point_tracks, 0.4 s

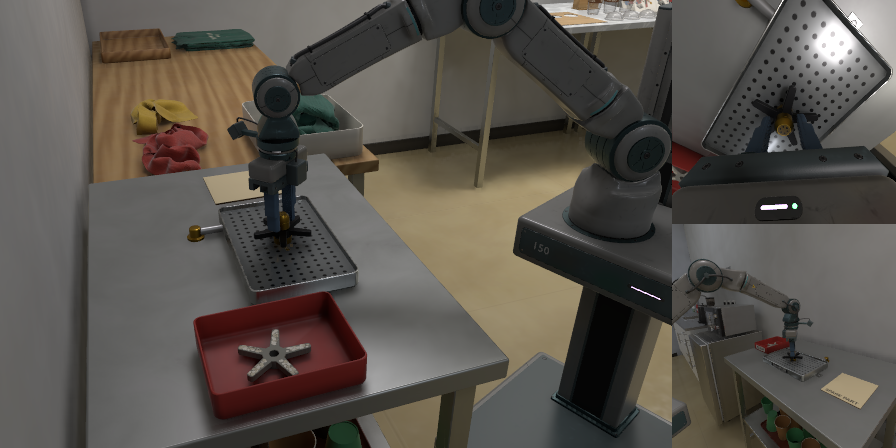R -95 -9 1050, 0 88 48, 47 -42 77, 37. Camera 561, 0 -88 -48
0: (277.4, 153.0, 0.993)
1: (271.2, 224.5, 1.028)
2: (289.1, 210.9, 1.072)

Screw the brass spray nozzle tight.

0: (277.4, 153.2, 0.993)
1: (270.9, 219.3, 1.046)
2: (289.8, 216.2, 1.056)
